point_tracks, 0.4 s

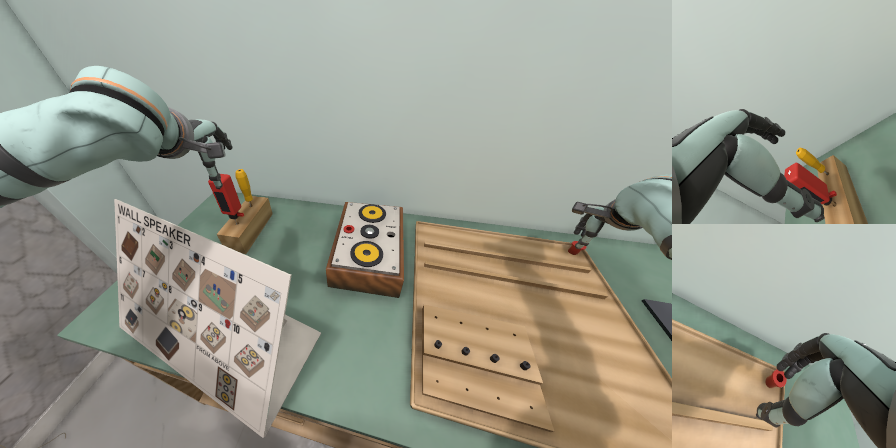R 596 34 576, 3 74 67, 62 -54 57, 42, tips 13 12 105, 18 67 106, 4 67 105. L -216 -115 449, 2 46 89, 6 88 -46, 81, tips 13 8 104, 18 -86 105, 3 -87 105. Base. Head 9 29. Camera 524, -3 -74 -67
0: (617.3, 196.7, 0.496)
1: (579.0, 244.4, 0.559)
2: (580.0, 229.8, 0.594)
3: (0.013, 0.012, 0.105)
4: (0.018, 0.067, 0.106)
5: (0.004, 0.067, 0.105)
10: (184.3, 105.0, 0.343)
11: (216.5, 183.6, 0.426)
12: (225.1, 143.0, 0.472)
13: (0.013, 0.008, 0.104)
14: (0.018, -0.086, 0.105)
15: (0.003, -0.087, 0.105)
base: (0.000, 0.000, 0.000)
head: (0.152, 0.500)

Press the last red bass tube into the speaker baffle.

0: (616.8, 196.9, 0.497)
1: (578.7, 244.5, 0.560)
2: (579.7, 229.9, 0.595)
4: (0.018, 0.066, 0.106)
10: (185.6, 105.0, 0.344)
11: (217.4, 183.5, 0.426)
12: (226.0, 143.0, 0.473)
14: (0.018, -0.087, 0.105)
15: (0.003, -0.086, 0.105)
base: (-0.026, -0.105, 0.102)
